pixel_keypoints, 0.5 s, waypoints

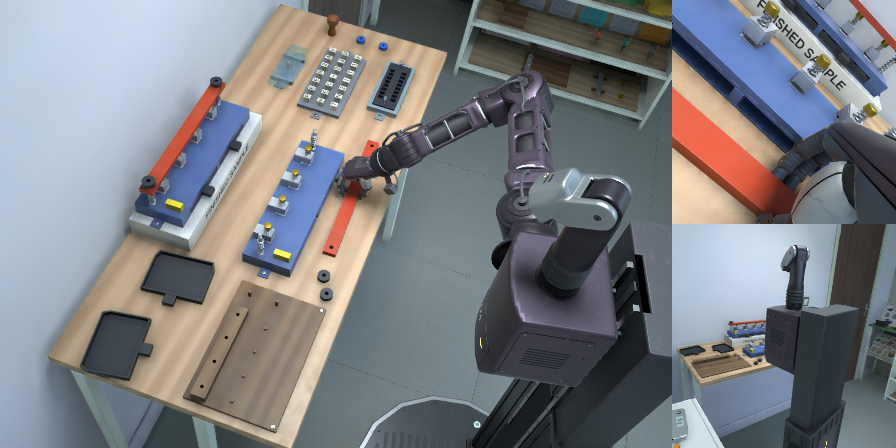R 39 -71 1645, -8 59 80, -95 -30 12, 24, tips 13 21 104, 20 58 105, 5 58 105, -9 34 53, -18 33 48. Base. Camera 1284, 8 -59 -80

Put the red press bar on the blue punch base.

R512379469514436471501430470t502523492i499487497m500488496r500500497l500500497
